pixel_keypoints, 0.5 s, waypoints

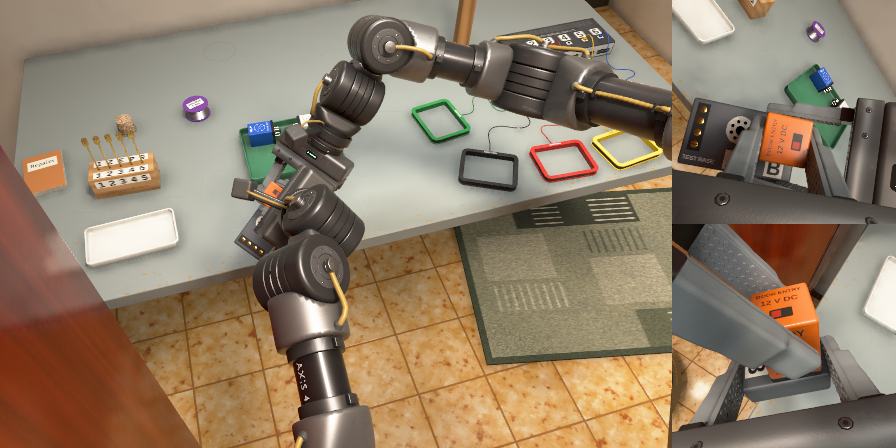R -82 -23 898, -50 78 36, -81 -57 10, 65. L -90 -38 858, -36 -19 91, 58 -81 6, 34. Camera 828, -2 -62 -79

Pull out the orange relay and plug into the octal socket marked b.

R486381502467497503428456501 L470484457458430463427495461
